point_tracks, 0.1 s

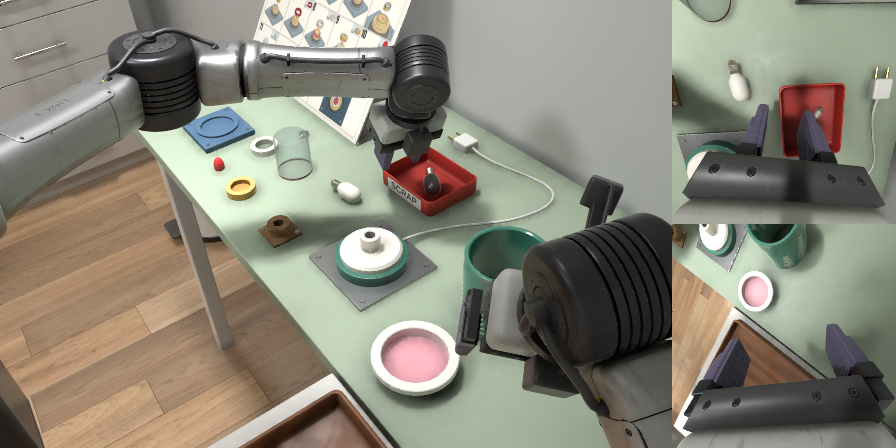R 159 98 526, 3 35 94, 98 19 -10, 94. L 92 -108 962, -8 47 88, 93 -28 24, 38. Base. Camera 635, -9 -75 -65
0: (576.2, 309.0, 0.414)
1: (459.8, 328.0, 0.532)
2: (600.0, 356.3, 0.520)
10: (411.4, 100.0, 0.857)
11: (413.7, 146.3, 0.969)
12: (378.8, 156.0, 0.955)
base: (0.000, 0.000, 0.000)

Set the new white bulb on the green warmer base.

0: (574.6, 309.2, 0.414)
1: (458.7, 328.1, 0.532)
2: (598.7, 356.6, 0.521)
10: (384.6, 107.4, 0.862)
11: (379.1, 148.4, 0.978)
12: (347.8, 162.8, 0.955)
